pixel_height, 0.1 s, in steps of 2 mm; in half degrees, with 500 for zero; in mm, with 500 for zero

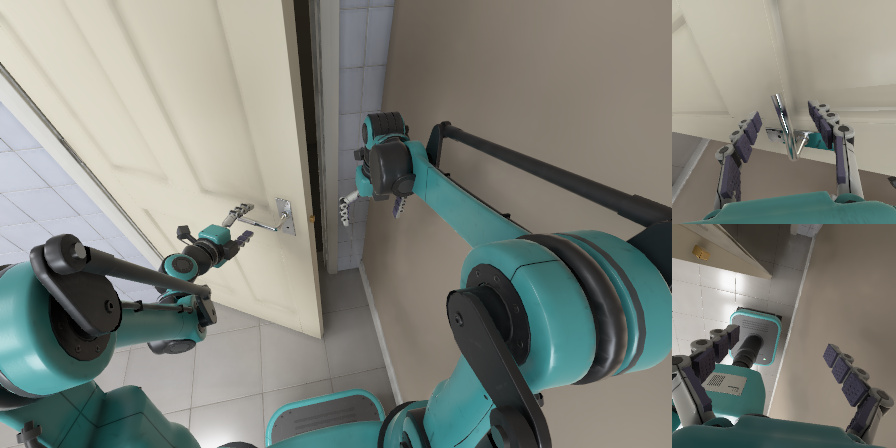R 88 598 482, 0 100 0, 98 0 19, 116. L -235 640 506, 28 43 86, 14 -90 40, 71. Camera 1665, 0 79 61, 100 0 0

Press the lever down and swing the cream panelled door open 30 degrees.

R370218534500500500500 L234228526501500500540
